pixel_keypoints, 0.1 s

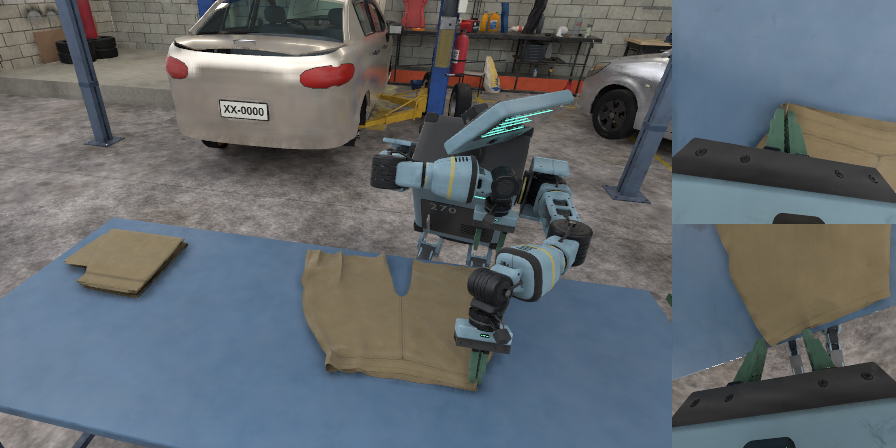R 439 68 1182, -2 86 51, -94 -19 29, 50. L 309 338 902, -10 98 15, -98 -12 16, 3. Base. Camera 1588, 2 -86 -51

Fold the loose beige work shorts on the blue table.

R658479500 L645649502633725500641727501 B497514490
